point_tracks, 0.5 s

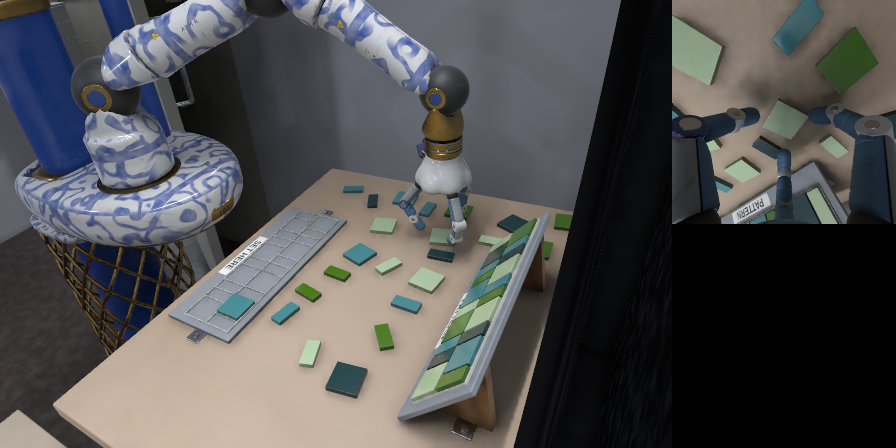R 192 7 850, 12 82 56, 95 7 -30, 61, tips 0 -38 140, 33 19 140, -33 19 140. Base. Camera 523, -12 -83 -55
0: (442.1, 167.4, 0.783)
1: (419.0, 225.0, 0.862)
2: (464.6, 228.3, 0.837)
3: (0.000, -0.038, 0.140)
4: (0.033, 0.019, 0.140)
5: (-0.033, 0.019, 0.140)
base: (0.000, 0.000, 0.000)

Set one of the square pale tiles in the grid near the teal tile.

0: (441.6, 170.2, 0.787)
1: (418.7, 227.3, 0.866)
2: (464.0, 230.6, 0.841)
5: (-0.033, 0.020, 0.141)
